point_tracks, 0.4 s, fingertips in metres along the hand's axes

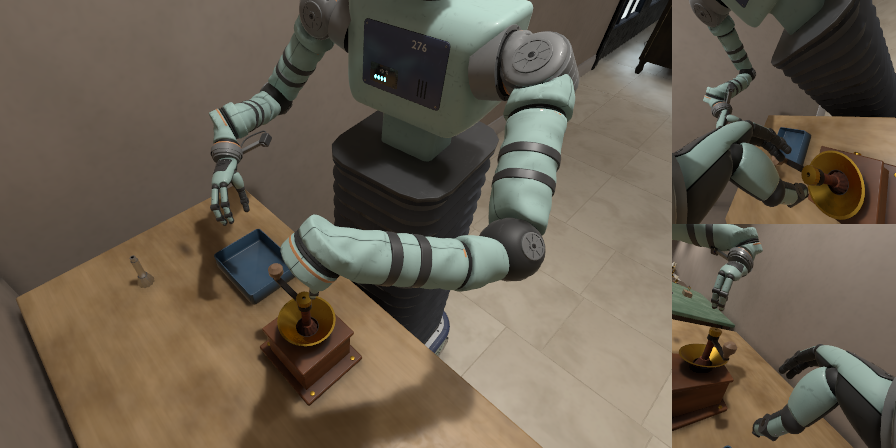R -206 -23 852, 26 93 27, -31 35 -89, 62, tips 13 2 105, 20 74 105, 5 78 105. L -43 95 687, -8 73 68, 21 68 -70, 40, tips 12 -14 104, 20 -66 106, 5 -65 105. Base. Camera 1653, -1 -70 -72
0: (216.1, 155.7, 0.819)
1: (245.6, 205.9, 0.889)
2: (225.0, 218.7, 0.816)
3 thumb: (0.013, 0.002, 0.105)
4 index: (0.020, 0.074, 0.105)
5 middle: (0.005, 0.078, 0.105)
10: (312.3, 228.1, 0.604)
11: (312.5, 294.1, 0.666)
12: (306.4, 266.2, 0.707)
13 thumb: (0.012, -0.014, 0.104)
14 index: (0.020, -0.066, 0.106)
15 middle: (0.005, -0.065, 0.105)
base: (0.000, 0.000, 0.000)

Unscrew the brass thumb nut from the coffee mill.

0: (215.9, 155.8, 0.820)
1: (243.7, 206.9, 0.883)
2: (226.6, 217.5, 0.823)
3 thumb: (0.013, 0.014, 0.104)
4 index: (0.020, 0.068, 0.105)
5 middle: (0.005, 0.070, 0.105)
10: (299.4, 245.3, 0.639)
11: (302.4, 299.5, 0.711)
12: (304.8, 281.5, 0.738)
13 thumb: (0.013, -0.024, 0.103)
14 index: (0.020, -0.060, 0.105)
15 middle: (0.005, -0.059, 0.104)
